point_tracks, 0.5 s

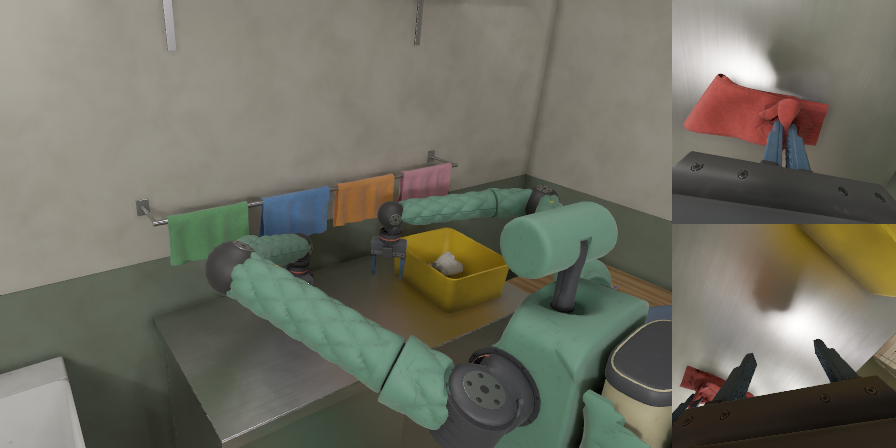R 169 162 1665, -3 92 40, 98 11 -19, 80. L -121 261 1638, -3 92 40, -50 -36 79, 6. Base. Camera 948, 3 -92 -40
0: (388.5, 239.2, 1.618)
1: (371.1, 270.1, 1.675)
2: (401.1, 274.0, 1.656)
10: (297.9, 270.9, 1.590)
11: (296.2, 301.3, 1.649)
12: (299.7, 305.3, 1.628)
base: (0.000, 0.000, 0.000)

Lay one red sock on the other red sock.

0: (388.9, 238.3, 1.620)
1: (371.4, 269.8, 1.673)
2: (401.6, 272.4, 1.662)
10: (297.7, 274.1, 1.609)
11: (295.9, 304.0, 1.668)
12: (299.7, 307.9, 1.647)
